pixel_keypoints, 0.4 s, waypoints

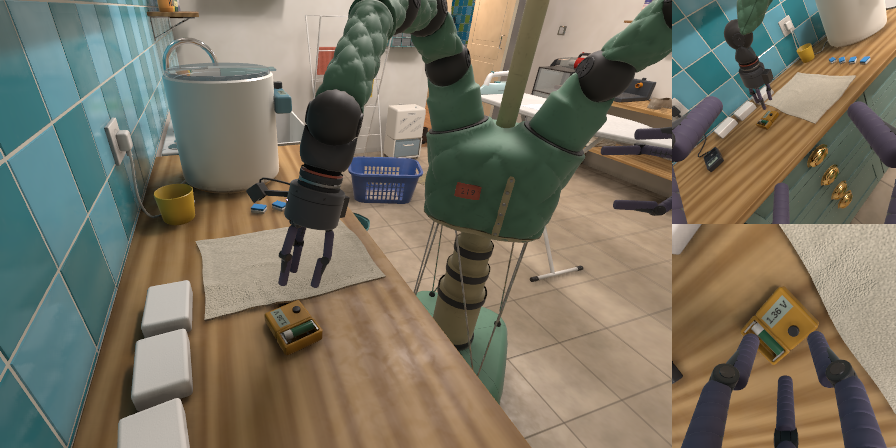R -60 80 564, -24 93 29, -30 -36 88, 46. L 398 -86 504, -96 -4 28, 27 -49 83, 102. Camera 452, 2 -86 -51

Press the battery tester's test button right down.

R496426510481553457465519515 L872408500762389500795434500
